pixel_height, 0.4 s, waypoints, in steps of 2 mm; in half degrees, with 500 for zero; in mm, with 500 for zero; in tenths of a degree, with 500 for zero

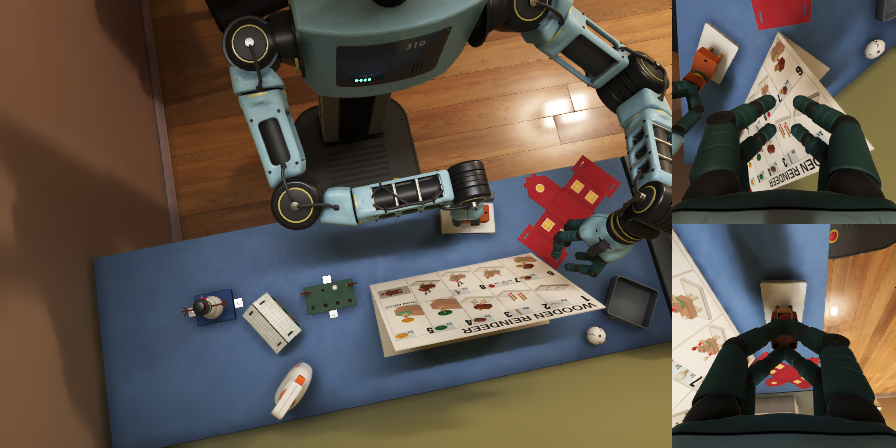R 290 1014 220, 23 97 0, -2 0 100, 0, tips 19 -4 130, 19 6 131, -19 5 130, -19 -5 130. L 457 897 106, -18 96 -20, 67 -3 -74, 17, tips 18 17 131, 19 -16 131, -19 -17 131, -19 16 131. Base. Camera 1869, 0 98 18, 100 0 0

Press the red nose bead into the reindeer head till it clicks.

R464209427500500501501t500505498i500491497m500492497r500508497 L570254485500500500499i500500500m500500500r500501500 B500500500
